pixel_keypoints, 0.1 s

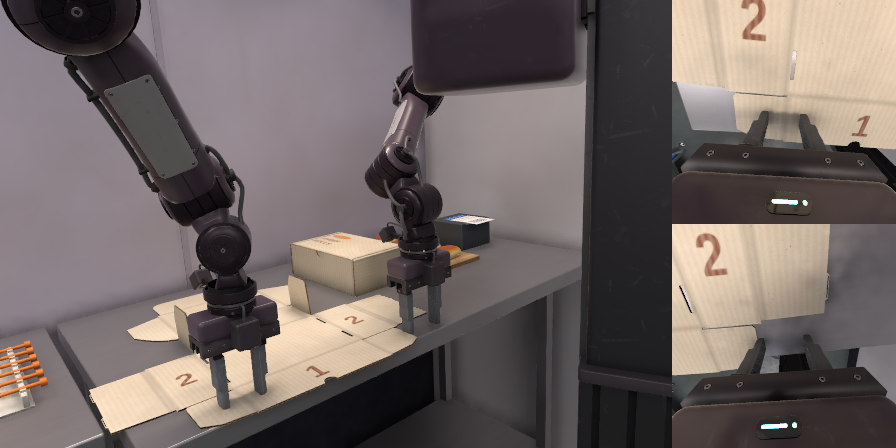R 150 171 889, 7 98 20, 80 -18 57, 54. L -129 229 692, 7 98 20, 81 -17 56, 44. Base. Camera 367, -7 -98 -20

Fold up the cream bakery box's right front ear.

R579542497566650494597631498 L396630502427739504383766501 B500500500
